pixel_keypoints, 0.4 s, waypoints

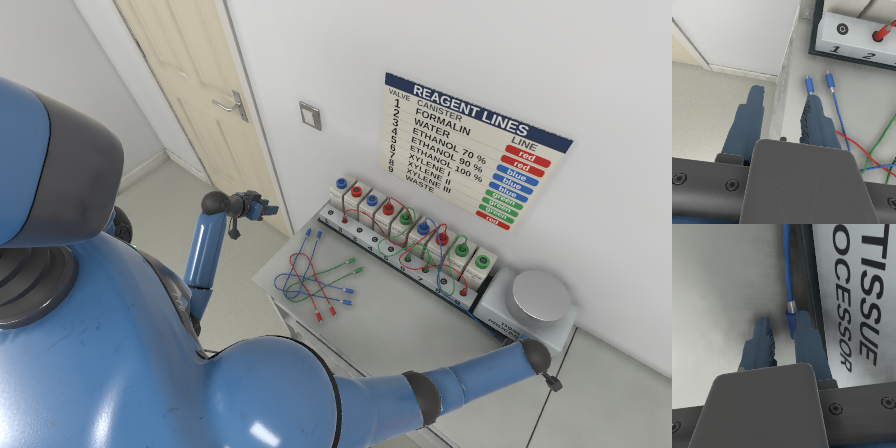R 509 371 977, 29 32 90, 59 -80 9, 21. L -215 -55 1103, 46 -2 89, 78 48 -39, 34. Base. Camera 1065, -6 -57 -82

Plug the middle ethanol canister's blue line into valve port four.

R682695499666709493672695497 L408472500439479500427468500 B500500500
